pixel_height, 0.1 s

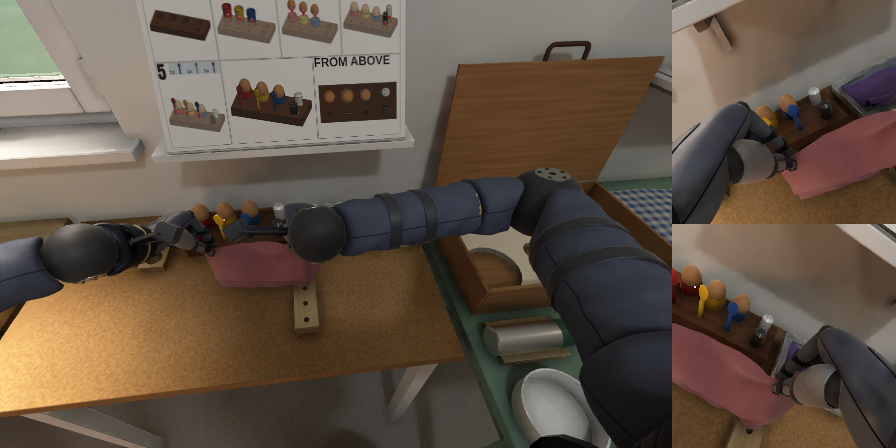R -85 447 377, -19 97 13, -9 -15 98, 0, tips 15 45 125, 16 58 127, 7 45 63, -10 43 56, -22 41 51. L -247 448 364, 31 93 17, 8 16 -98, 0, tips 16 -44 125, 17 -57 127, 6 -45 63, -10 -43 56, -22 -42 51. Base. Head -12 46. Camera 616, 0 72 70, 100 0 0

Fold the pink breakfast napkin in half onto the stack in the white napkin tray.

R305239169503499499500t503524490i505474489m500499500r500499500l500500500 L222244168503500500501t502474489i503526488m500500500r500500500l500500500
